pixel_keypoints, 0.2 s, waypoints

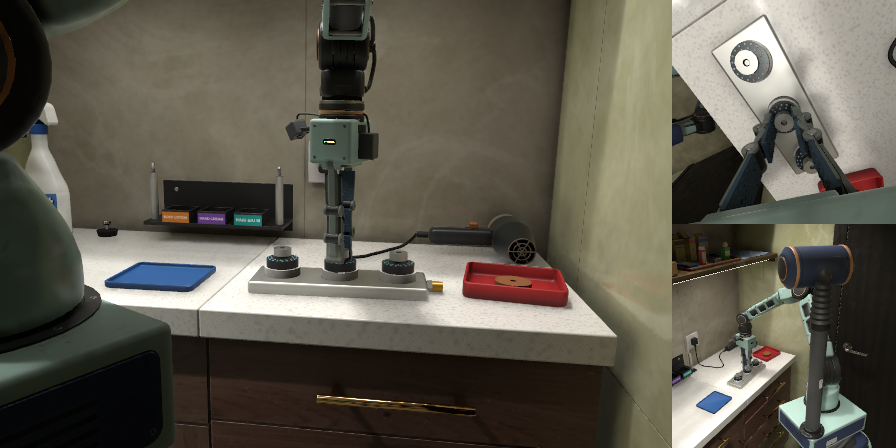R 5 32 803, -2 98 19, 34 -17 93, 24. Base. Camera 1107, 2 -98 -19

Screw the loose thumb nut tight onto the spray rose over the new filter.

R504416501497542506507533496 B500500500
